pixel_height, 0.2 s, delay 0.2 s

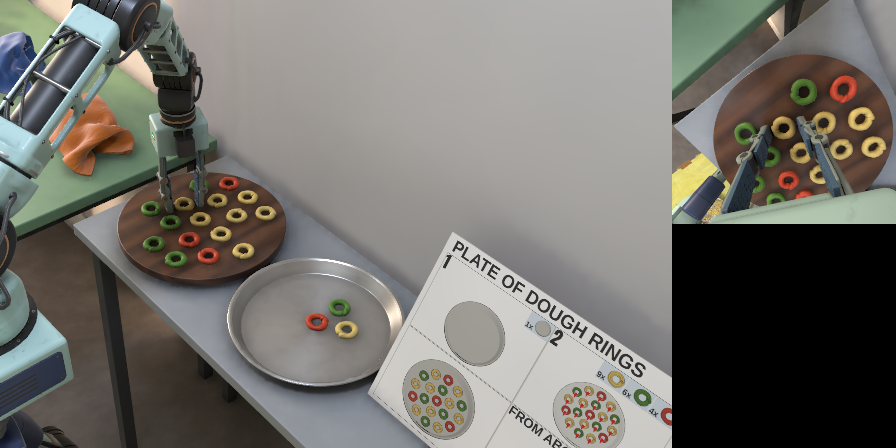R -226 1061 1333, 1 100 -1, 92 -1 39, 47. Base. Camera 1110, 4 64 77, 100 -6 0

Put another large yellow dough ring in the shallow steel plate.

R183196050500500500483 B500500500
